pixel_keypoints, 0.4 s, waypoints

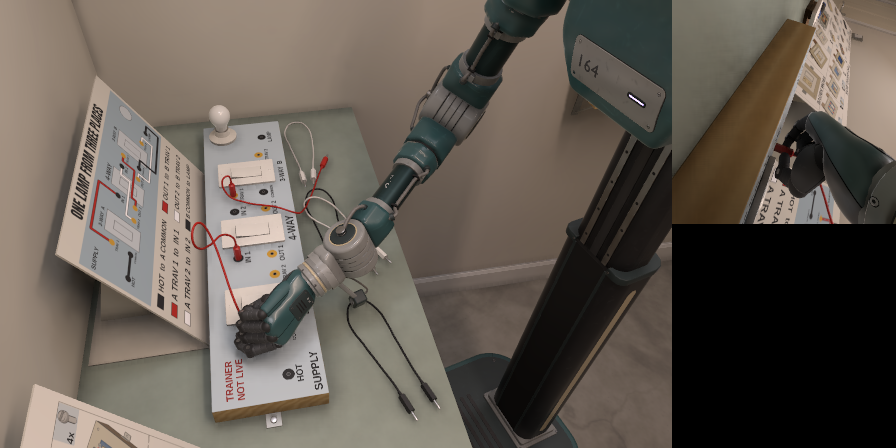R -158 166 857, -92 22 32, -8 71 -70, 0, tips 17 37 104, 19 56 108, 7 45 62, -10 43 56, -22 42 51. Base. Camera 787, 1 -69 -72

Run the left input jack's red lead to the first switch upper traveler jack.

R470640512403651512401667513t504518489i504480485m500500500r500500500l500500500 B500500500
